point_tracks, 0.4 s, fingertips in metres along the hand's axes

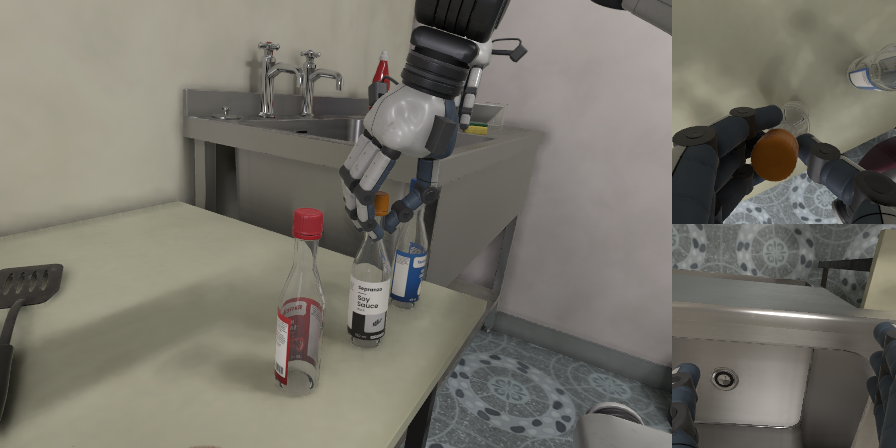R 227 -199 791, -9 95 31, -40 25 -88, 126, tips 0 -75 145, 23 74 147, 0 74 147, -23 74 147. L 49 -7 477, -28 85 45, 90 7 42, 18, tips 0 17 145, 23 -10 145, 0 -19 148, -23 -11 145. Camera 296, 9 -95 -31
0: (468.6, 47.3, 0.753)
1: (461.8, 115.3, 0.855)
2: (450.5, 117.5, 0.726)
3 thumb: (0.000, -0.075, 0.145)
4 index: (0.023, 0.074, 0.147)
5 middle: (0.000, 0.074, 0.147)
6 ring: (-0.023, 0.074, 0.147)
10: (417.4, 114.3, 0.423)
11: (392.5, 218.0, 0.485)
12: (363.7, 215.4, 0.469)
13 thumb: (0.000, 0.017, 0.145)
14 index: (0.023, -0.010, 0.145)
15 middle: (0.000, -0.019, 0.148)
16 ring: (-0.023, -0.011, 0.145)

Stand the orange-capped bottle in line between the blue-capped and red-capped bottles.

0: (468.1, 47.7, 0.754)
1: (461.5, 115.6, 0.856)
2: (450.1, 117.9, 0.727)
10: (416.5, 115.4, 0.423)
11: (396.5, 219.4, 0.488)
12: (358.1, 216.0, 0.467)
13 thumb: (0.000, 0.027, 0.145)
14 index: (0.023, -0.022, 0.146)
15 middle: (0.000, -0.027, 0.147)
16 ring: (-0.023, -0.022, 0.146)
